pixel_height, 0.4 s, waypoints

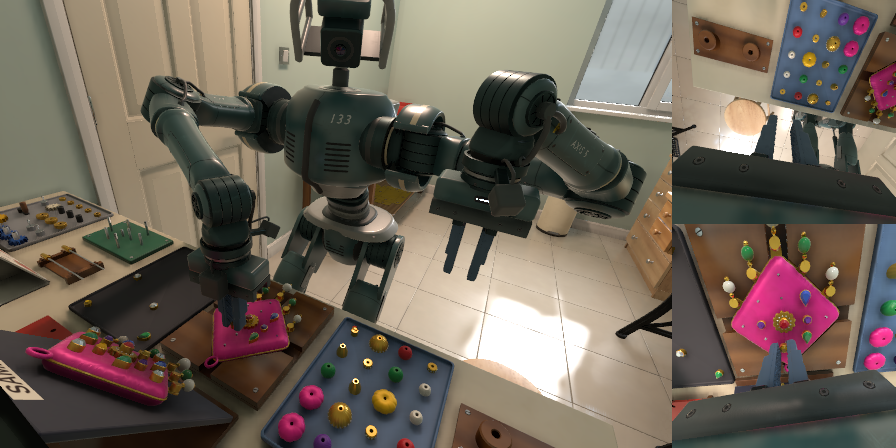R -136 390 393, 0 100 0, 93 0 -36, 11. L 188 240 362, -1 100 1, -89 -1 46, 20. Base. Camera 451, 3 46 89, 100 -7 0

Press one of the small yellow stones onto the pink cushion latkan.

R234322059499500500489 L460265210 B500500500
